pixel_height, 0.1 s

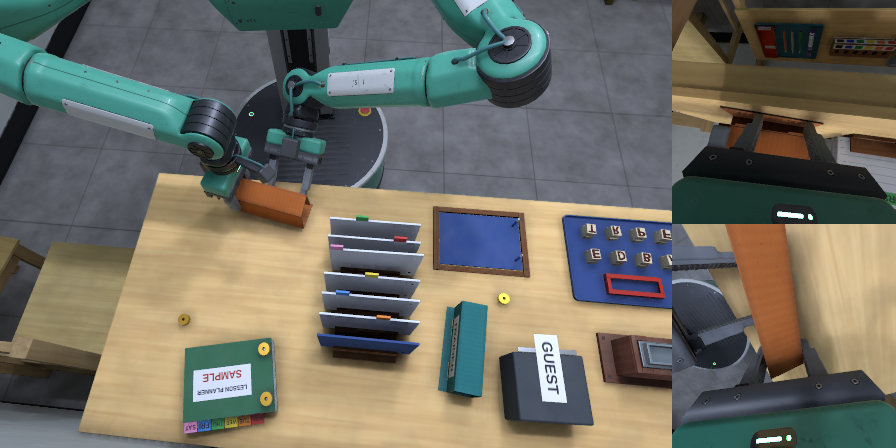R -207 729 401, 0 100 0, -30 0 -96, 47. L -117 750 412, -23 62 -75, 96 0 -29, 60. Base. Camera 768, -2 91 41, 100 2 0

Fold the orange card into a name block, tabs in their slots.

R242196020500500501497 L287194007503500499500 B500500500
